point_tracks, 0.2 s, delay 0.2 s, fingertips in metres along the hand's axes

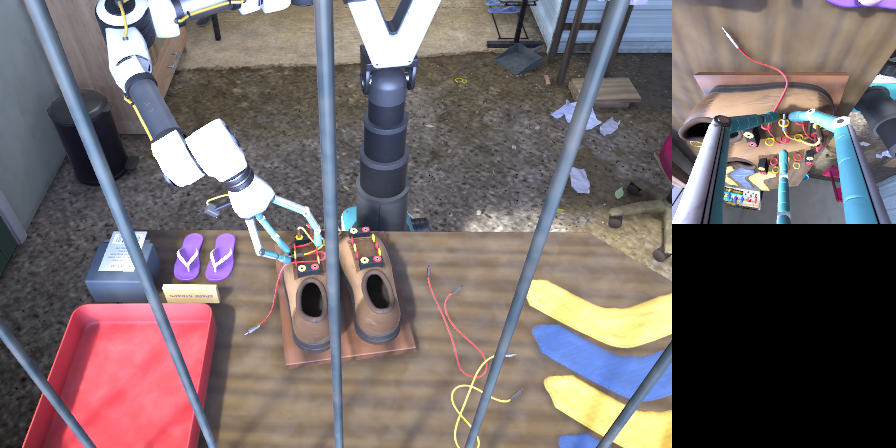R -95 58 1223, 40 67 63, 37 -74 56, 48, tips 0 -15 199, 13 8 199, -52 30 199. Base. Camera 1835, -2 -69 -72
0: (261.2, 211.6, 1.148)
1: (282.0, 264.2, 1.204)
2: (295.6, 238.9, 1.242)
3 thumb: (0.000, -0.015, 0.199)
4 index: (0.013, 0.008, 0.199)
5 middle: (-0.052, 0.030, 0.199)
base: (0.000, 0.000, 0.000)

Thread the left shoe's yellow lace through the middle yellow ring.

0: (262.2, 213.6, 1.151)
1: (283.0, 266.1, 1.206)
2: (296.6, 240.8, 1.245)
5 middle: (-0.053, 0.030, 0.199)
